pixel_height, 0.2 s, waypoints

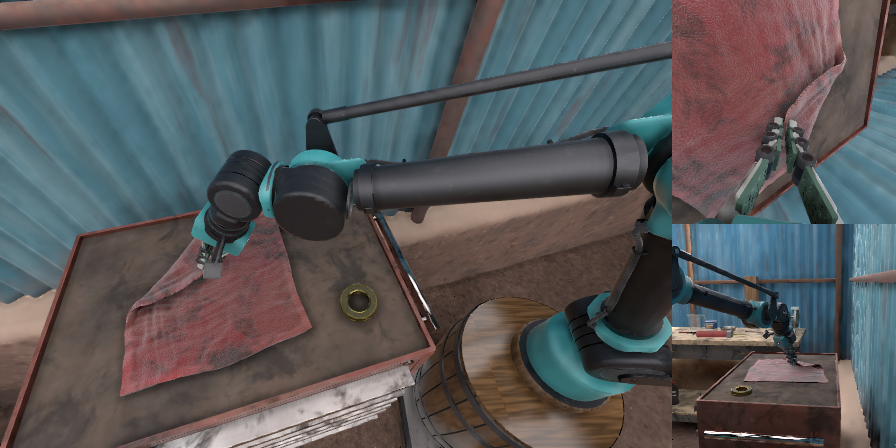R -255 488 299, -50 86 5, -84 -50 19, 5. Camera 537, 0 78 63, 100 0 0

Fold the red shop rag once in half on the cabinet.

R216262049504493514502
